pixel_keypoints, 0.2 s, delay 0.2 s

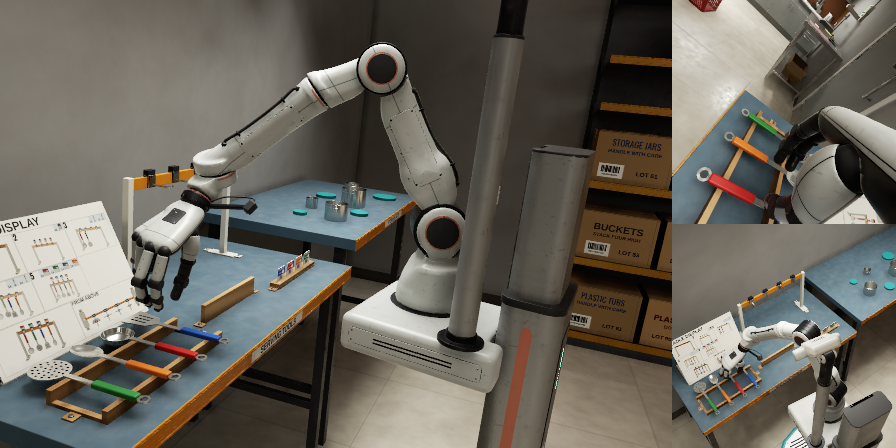R -351 148 1170, -21 95 23, -41 13 -90, 44, tips 21 34 176, 34 99 178, 9 99 178, -14 57 94, -30 56 85. Base. Camera 595, 10 -97 -23

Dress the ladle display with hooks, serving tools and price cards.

R333554505341628507321645501t500500500i500500500m500500500r500500500l500500499 B500500500
